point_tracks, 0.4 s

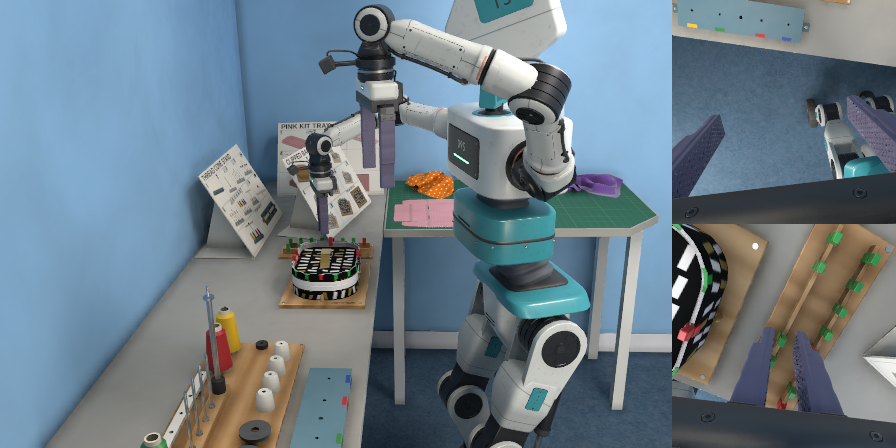R -38 14 2040, 5 94 33, -21 -32 93, 21. L 76 -97 1236, 4 94 34, -18 -33 93, 128. Base. Camera 790, -4 -94 -34
0: (320.4, 189.4, 2.000)
1: (323.8, 229.7, 2.021)
2: (321.3, 225.4, 2.059)
10: (375.3, 104.0, 1.195)
11: (367.7, 160.0, 1.304)
12: (386.8, 180.6, 1.167)
base: (0.000, 0.000, 0.000)

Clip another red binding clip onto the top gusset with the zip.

0: (326.6, 192.1, 2.051)
1: (328.1, 231.6, 2.071)
2: (329.0, 227.0, 2.110)
10: (375.4, 104.0, 1.195)
11: (367.8, 160.0, 1.304)
12: (386.9, 180.5, 1.167)
